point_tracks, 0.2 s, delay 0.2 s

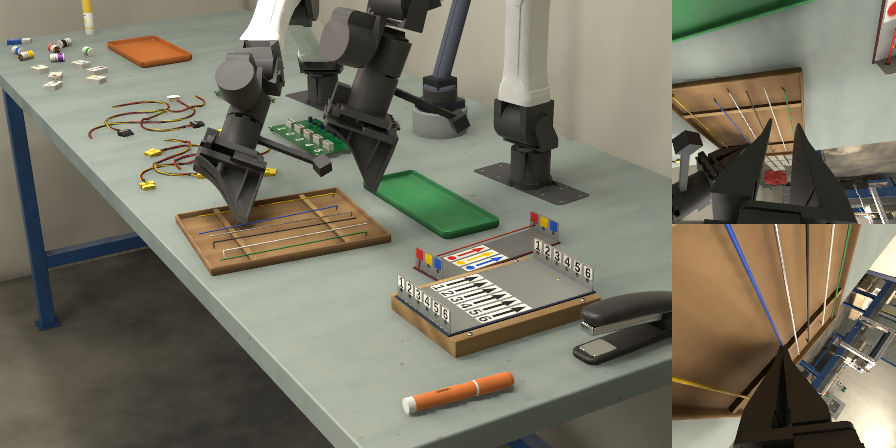R -133 -9 1503, -25 87 -42, 24 -36 -90, 1. L 52 -60 1437, -33 91 26, 4 29 -96, 26. Camera 1406, -3 -92 -38
0: (266.1, 146.6, 1.553)
1: (242.0, 219.3, 1.512)
2: (244.3, 214.1, 1.493)
10: (402.9, 98.1, 1.406)
11: (374.0, 183.8, 1.415)
12: (371.5, 175.4, 1.459)

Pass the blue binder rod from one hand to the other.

0: (267.0, 133.9, 1.552)
1: (245.3, 207.5, 1.514)
2: (248.1, 202.7, 1.496)
10: (402.1, 87.6, 1.448)
11: (359.1, 164.3, 1.457)
12: (363.3, 159.3, 1.501)
